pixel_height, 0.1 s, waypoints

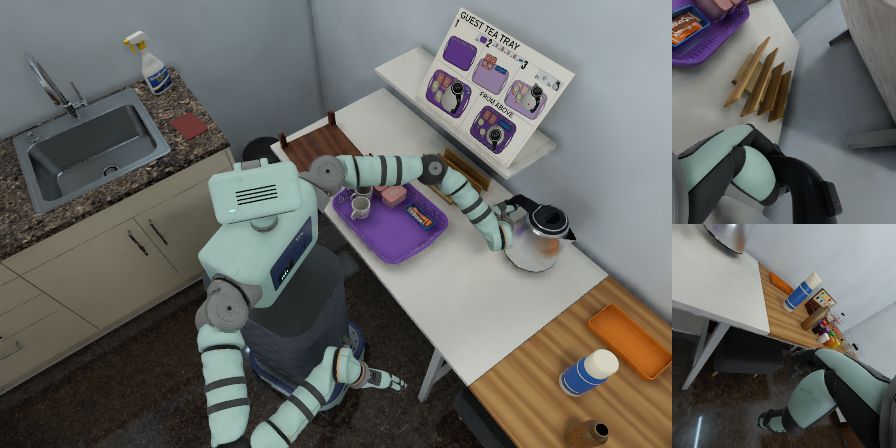R 23 1185 285, -1 100 0, 98 1 -18, 73, tips 13 10 105, 20 107 94, 4 85 105. L 500 1155 849, 83 -5 56, 40 -65 -65, 0, tips 4 -31 101, 17 -32 101, 2 -40 104. Base. Camera 1318, -6 83 56, 100 8 0

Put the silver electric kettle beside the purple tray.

R377384133500500500499t499500500i500500500m500500500 L519199185496500498500t517480492i499507496m502511494 B500500499
